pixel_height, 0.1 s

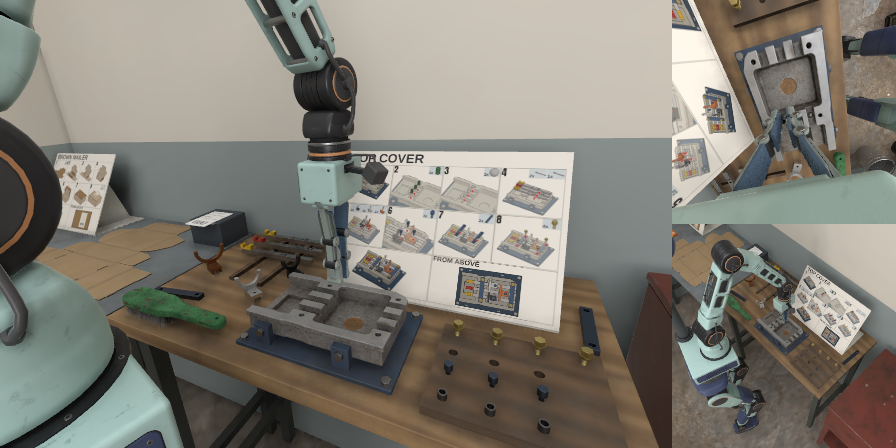R -13 261 502, 0 100 -1, -44 -1 -90, 11. Base. Camera 360, -2 34 94, 100 6 0

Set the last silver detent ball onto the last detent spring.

R324266091501500501498 B500500500
